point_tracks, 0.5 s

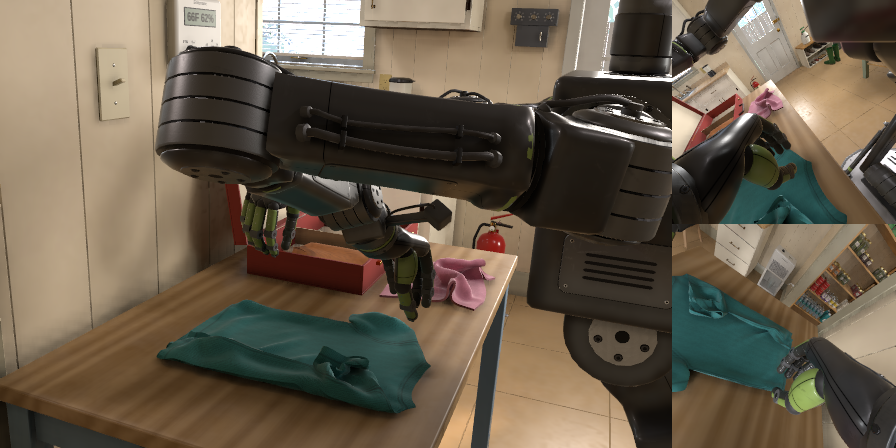R -97 36 1085, -5 96 28, -54 21 -81, 22, tips 15 28 124, 21 65 125, 4 65 125, -12 66 121, -27 68 109. L 113 113 896, 18 93 33, -47 37 -80, 22, tips 15 -29 124, 21 -65 125, 4 -66 125, -13 -66 121, -27 -68 109. Base. Camera 461, 4 -96 -27
0: (279.0, 175.0, 1.051)
1: (285.1, 241.5, 1.102)
2: (269.9, 247.5, 1.068)
3: (0.015, 0.028, 0.124)
4: (0.021, 0.065, 0.125)
5: (0.004, 0.065, 0.125)
6: (-0.012, 0.066, 0.121)
7: (-0.027, 0.068, 0.109)
10: (403.4, 224.3, 0.856)
11: (410.2, 311.1, 0.879)
12: (421.2, 296.9, 0.912)
13: (0.015, -0.029, 0.124)
14: (0.021, -0.065, 0.125)
15: (0.004, -0.066, 0.125)
16: (-0.013, -0.066, 0.121)
17: (-0.027, -0.068, 0.109)
base: (0.000, 0.000, 0.000)

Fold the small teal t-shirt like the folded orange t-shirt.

0: (279.1, 174.9, 1.051)
1: (285.2, 241.3, 1.102)
2: (269.9, 247.3, 1.068)
3: (0.015, 0.029, 0.124)
6: (-0.012, 0.065, 0.121)
7: (-0.027, 0.067, 0.109)
10: (376.8, 236.5, 0.864)
11: (373.6, 323.6, 0.882)
12: (381.3, 310.8, 0.920)
15: (0.004, -0.065, 0.125)
16: (-0.013, -0.065, 0.121)
